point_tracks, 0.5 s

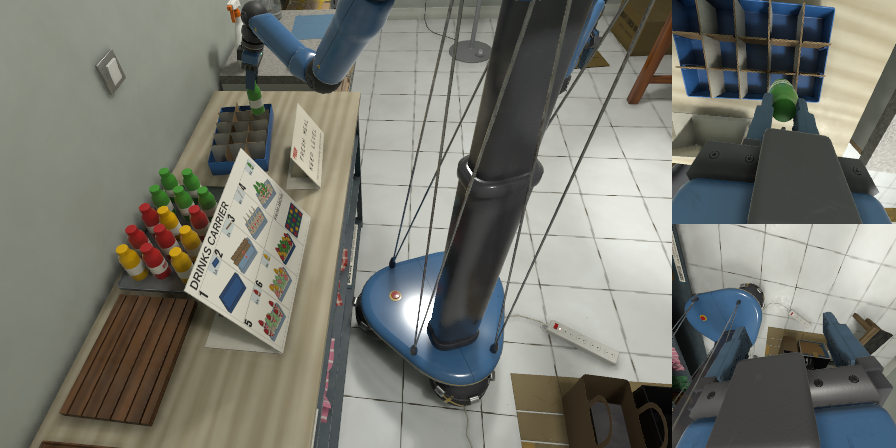R 740 -496 1383, 7 64 76, 96 -24 11, 94. L -275 -462 1413, -19 61 77, 9 -77 64, 29. Base. Camera 1761, -7 -64 -76
0: (580.1, 30.6, 1.291)
1: (550.4, 71.1, 1.376)
2: (582.7, 64.0, 1.389)
10: (252.1, 47.3, 1.321)
11: (252.2, 77.3, 1.429)
12: (249.0, 85.6, 1.398)
base: (0.000, 0.000, 0.000)

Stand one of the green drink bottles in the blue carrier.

0: (580.1, 30.6, 1.292)
1: (550.4, 71.1, 1.377)
2: (582.8, 64.0, 1.389)
10: (257.2, 67.5, 1.373)
11: (256.7, 95.4, 1.479)
12: (254.1, 102.8, 1.451)
